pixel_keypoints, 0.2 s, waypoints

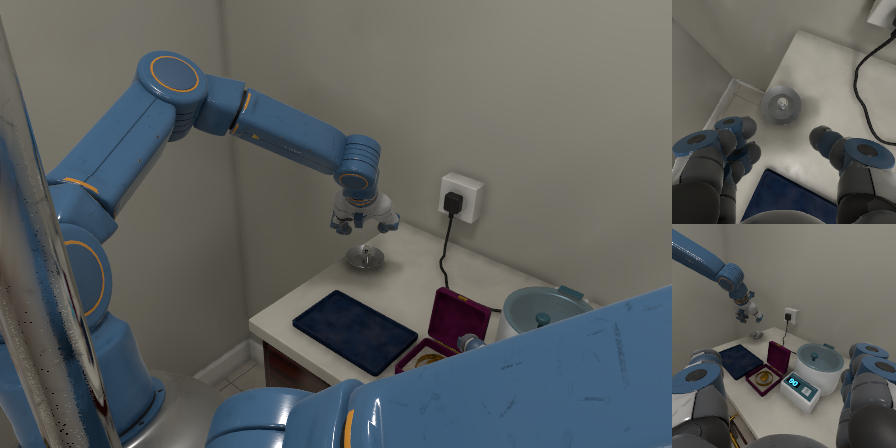R 225 141 646, -1 -46 89, 100 0 1, 115, tips 0 -72 116, 15 70 117, -15 70 117. L 57 -2 1114, 10 44 89, 97 13 -18, 47, tips 0 36 116, 15 -34 117, -16 -35 118. Camera 716, 1 -85 -52

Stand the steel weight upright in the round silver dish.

L524451496547499496510493497t500499500i500499500m500500500
